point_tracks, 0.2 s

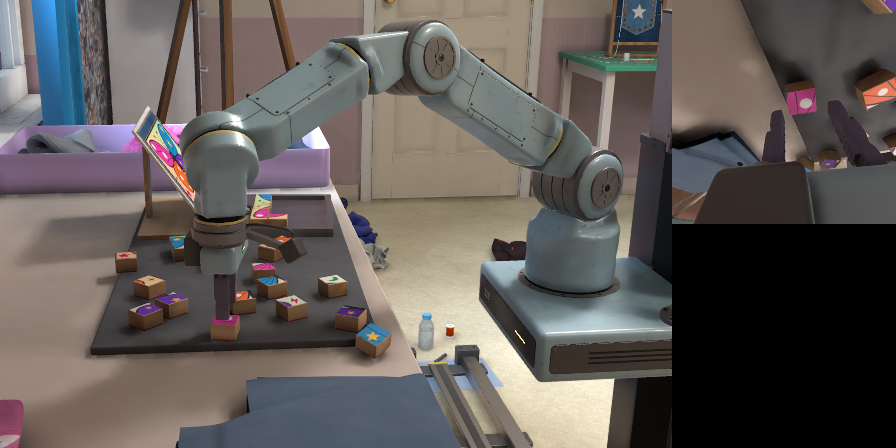R -139 104 1095, -1 96 30, 4 -30 95, 44. Camera 482, 1 -96 -30
0: (219.7, 213.7, 1.059)
1: (217.9, 317.4, 1.064)
2: (226.5, 297.3, 1.125)

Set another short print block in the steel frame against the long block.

0: (219.4, 216.4, 1.061)
1: (217.7, 320.0, 1.066)
2: (226.2, 299.7, 1.127)
